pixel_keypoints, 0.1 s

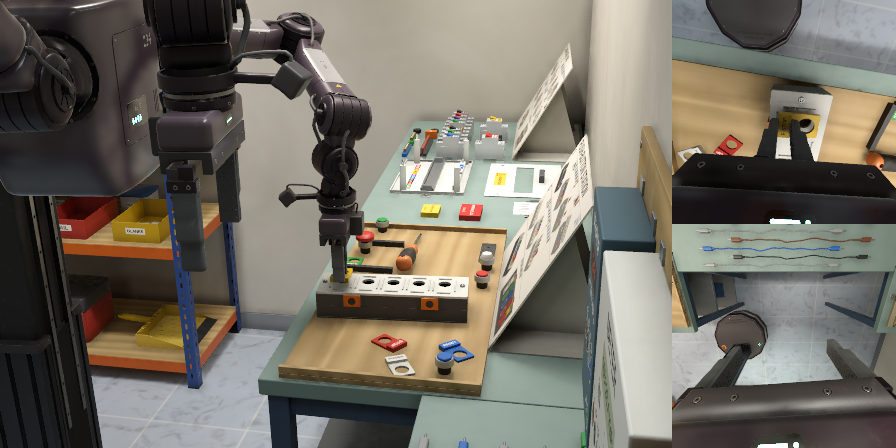R -114 7 796, 4 93 36, -14 36 -92, 110. L 7 86 1527, 4 93 36, 16 -36 92, 15. Base. Camera 711, -4 -93 -35

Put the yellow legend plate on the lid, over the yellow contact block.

R365322500 L501479500505570496503577504 B500500500
